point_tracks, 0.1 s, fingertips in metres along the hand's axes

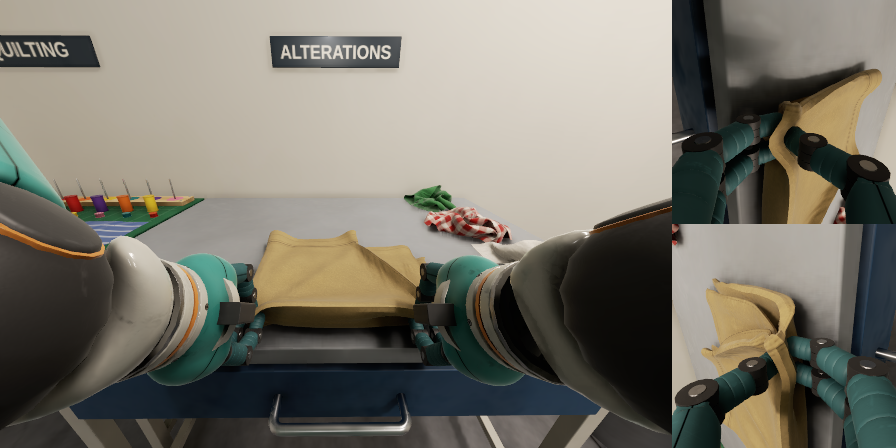R 109 109 277, 0 35 94, 0 94 -35, 1, tips 0 -9 143, 12 8 145, -12 10 145. L -107 108 275, 0 36 93, 0 -93 36, 0, tips 0 7 143, 12 -6 144, -12 -7 144. Base. Head 0 23. Camera 1001, 0 -92 -39
0: (483.2, 313.3, 0.165)
1: (422.0, 301.9, 0.281)
2: (424.2, 319.8, 0.274)
3 thumb: (0.000, -0.009, 0.143)
4 index: (0.012, 0.008, 0.145)
5 middle: (-0.012, 0.010, 0.145)
10: (187.9, 312.0, 0.163)
11: (249.0, 302.5, 0.278)
12: (246.7, 320.0, 0.271)
13 thumb: (0.000, 0.007, 0.143)
14 index: (0.012, -0.006, 0.144)
15 middle: (-0.012, -0.007, 0.144)
base: (0.000, 0.000, 0.000)
head: (-0.002, 0.400)

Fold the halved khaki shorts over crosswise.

0: (485.9, 317.1, 0.162)
1: (423.0, 305.2, 0.278)
2: (425.3, 322.8, 0.270)
3 thumb: (0.000, 0.012, 0.132)
4 index: (0.012, -0.009, 0.136)
5 middle: (-0.012, -0.007, 0.137)
10: (185.2, 315.9, 0.160)
11: (248.0, 305.6, 0.275)
12: (245.5, 323.4, 0.267)
13 thumb: (0.000, -0.014, 0.131)
14 index: (0.012, 0.008, 0.137)
15 middle: (-0.012, 0.008, 0.137)
